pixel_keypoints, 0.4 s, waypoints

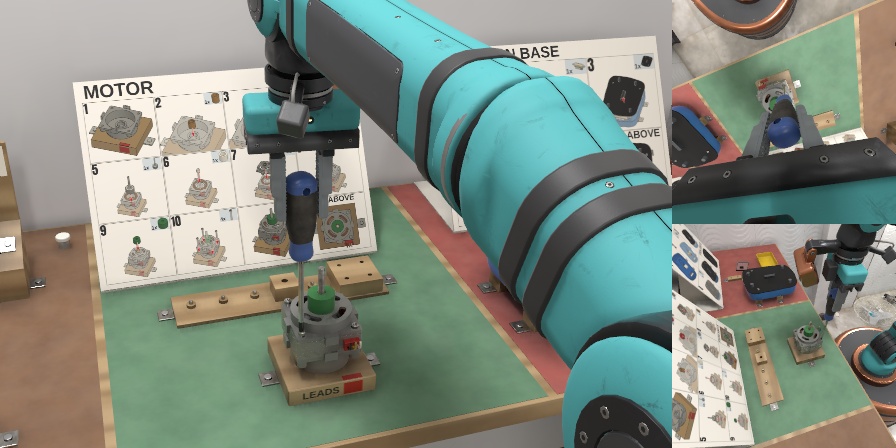R -37 -19 847, -2 87 49, -98 8 -17, 33. Camera 655, 2 -87 -49

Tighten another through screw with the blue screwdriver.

R467311502471465506464477497
